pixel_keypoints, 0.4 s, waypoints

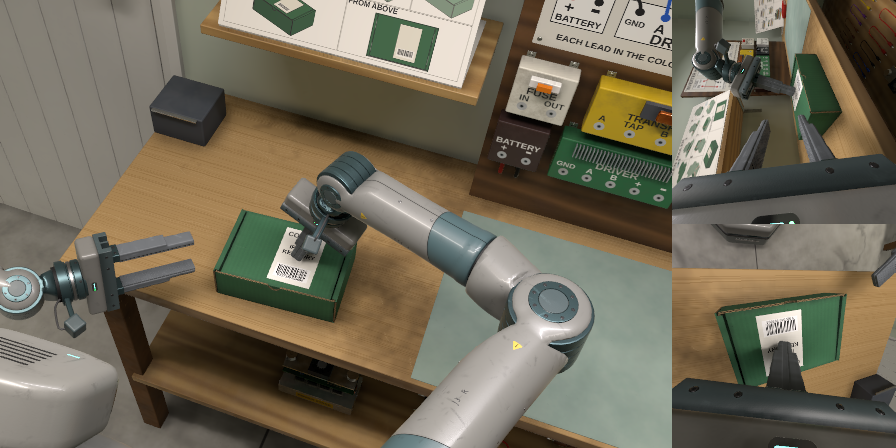R -62 48 1278, -31 42 86, -80 -60 0, 0. L -247 48 1208, 90 -22 39, -10 75 65, 50. Base. Camera 1869, 5 -63 -78

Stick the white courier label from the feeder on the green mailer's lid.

R476520476461567478452557478 L274568500349564499347518499 B500500500
